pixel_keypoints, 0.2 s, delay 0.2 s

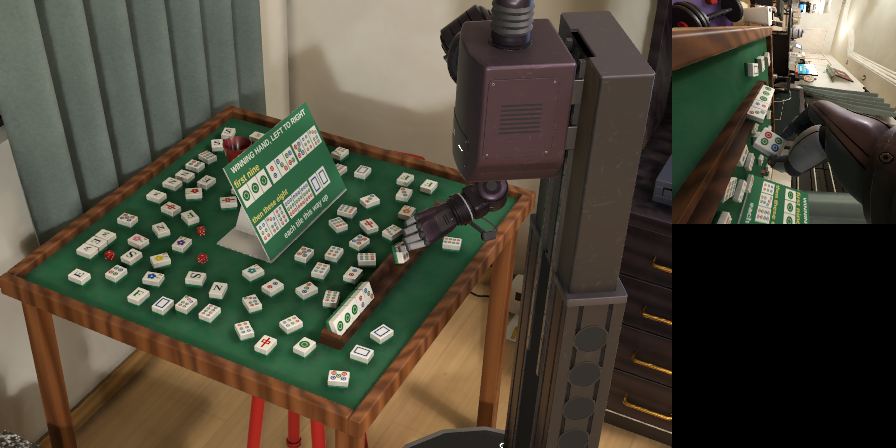R 132 43 2164, -76 36 54, -45 31 -84, 13, tips 13 21 104, 12 56 105, 5 38 53, -8 35 48, -18 35 43. Base. Camera 1367, 0 -82 -57

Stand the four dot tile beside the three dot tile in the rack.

R598542481552557485547565491t502517495i503482494m500500500r499501499l500500500 B500500500
